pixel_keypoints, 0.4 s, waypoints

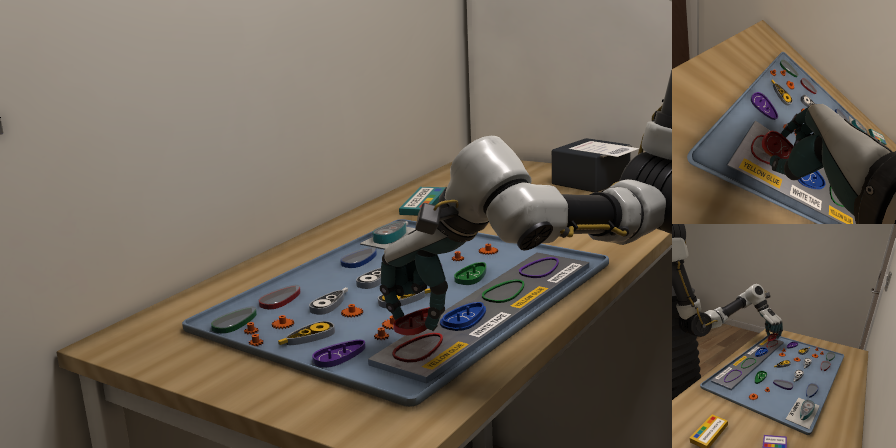R 101 117 1165, 8 95 31, -77 -14 62, 21, tips 16 22 124, 15 72 126, 6 44 64, -10 42 57, -22 41 52. Base. Camera 546, -8 -95 -31

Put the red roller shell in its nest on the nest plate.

R572504498585639502569633494t501508499i501491498m500500500r500499501l500500500 B499500500
